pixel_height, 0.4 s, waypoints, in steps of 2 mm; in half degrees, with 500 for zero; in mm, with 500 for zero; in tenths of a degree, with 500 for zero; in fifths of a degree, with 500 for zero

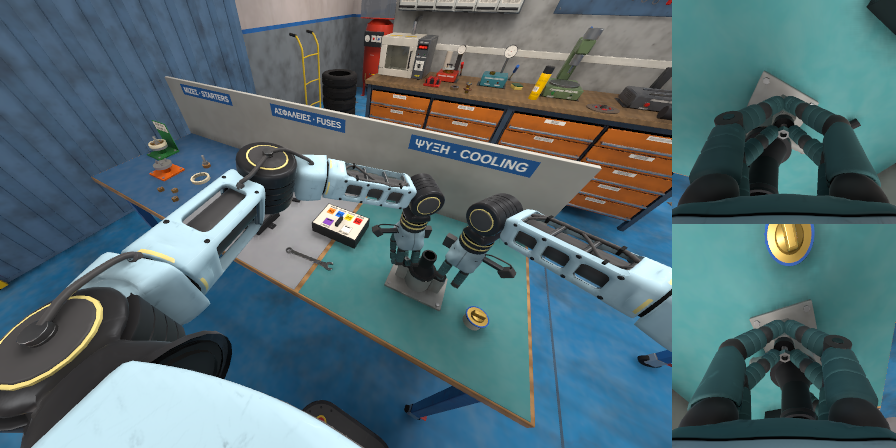R 293 509 301, 0 100 0, -72 0 -69, 0, tips 19 -6 131, 19 7 131, -19 14 131, -19 -12 131. L 176 510 361, 0 100 0, 0 0 100, 0, tips 19 6 130, 19 -7 130, -19 -13 131, -19 12 131. Base. Head 29 46. Camera 1490, 0 72 69, 100 0 0

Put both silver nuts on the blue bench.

R450275494500496500500t500503499i500495498m500493498r500507498 L399256493500498500500t500498499i500503498m500506498r500494498 B500500500
